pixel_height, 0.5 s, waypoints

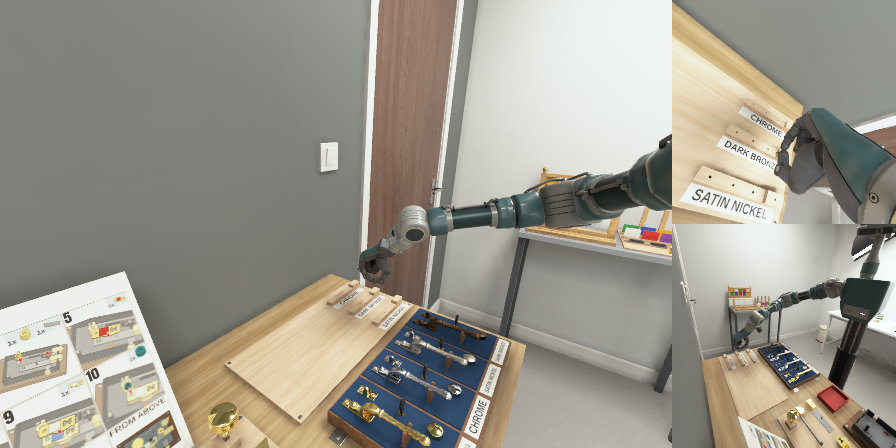R 110 418 771, 3 100 4, -75 0 66, 0, tips 17 36 106, 19 52 108, 6 44 68, -10 41 61, -21 40 56. Base. Camera 484, 0 30 95, 100 -1 0

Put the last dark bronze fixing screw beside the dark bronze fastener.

R409296078500562499500t501501499i500498499m500500500r500500500l500500501 B500500500
